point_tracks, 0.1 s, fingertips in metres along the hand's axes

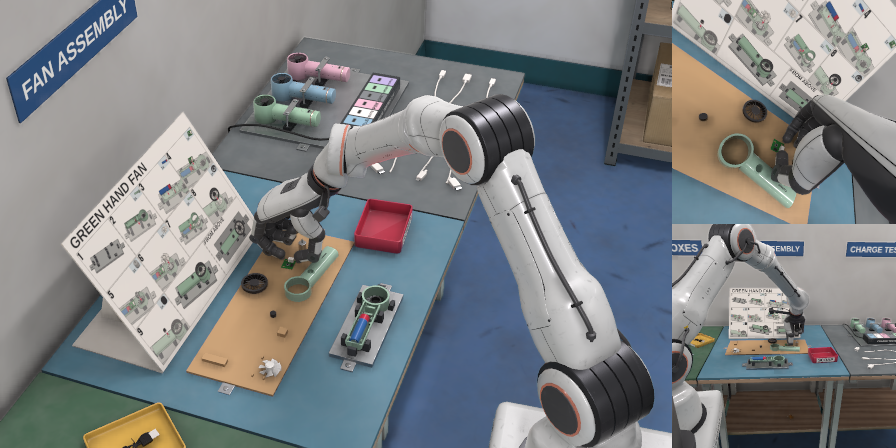R -85 67 1803, 9 77 63, -93 -15 33, 6, tips 25 47 155, 25 87 156, 9 62 105, -14 57 94, -30 56 85. Base. Camera 2018, -2 -77 -64
0: (282.2, 208.8, 1.728)
1: (296.6, 259.2, 1.799)
2: (284.1, 257.0, 1.807)
3 thumb: (0.025, 0.047, 0.155)
4 index: (0.025, 0.087, 0.156)
5 middle: (0.009, 0.062, 0.105)
6 ring: (-0.014, 0.057, 0.094)
7 little: (-0.030, 0.056, 0.085)
base: (0.000, 0.000, 0.000)

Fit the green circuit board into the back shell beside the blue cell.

0: (282.5, 208.3, 1.727)
1: (296.2, 258.7, 1.799)
2: (285.0, 256.7, 1.806)
3 thumb: (0.025, 0.051, 0.155)
4 index: (0.025, 0.085, 0.156)
7 little: (-0.030, 0.056, 0.084)
